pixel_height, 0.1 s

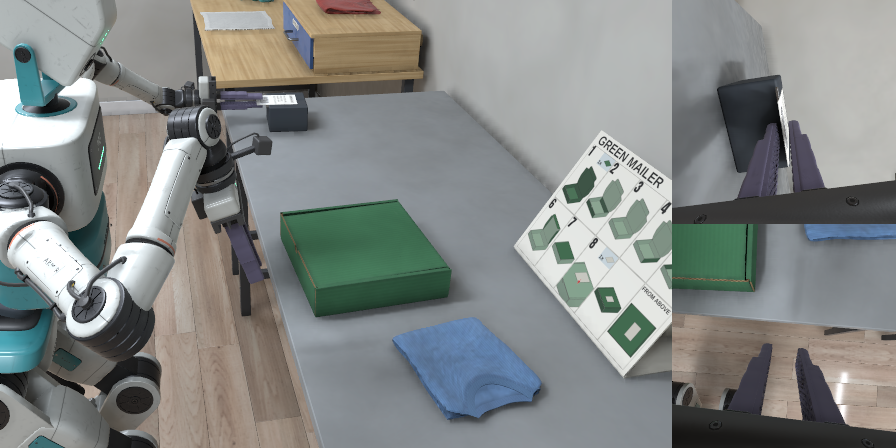R -111 659 990, 30 95 5, 18 0 -98, 29. L -197 749 1988, 99 2 16, 2 -100 0, 13. Base. Camera 824, 2 50 87, 100 -3 0

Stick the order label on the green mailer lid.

R253267165 L257100075500500500496 B500500500
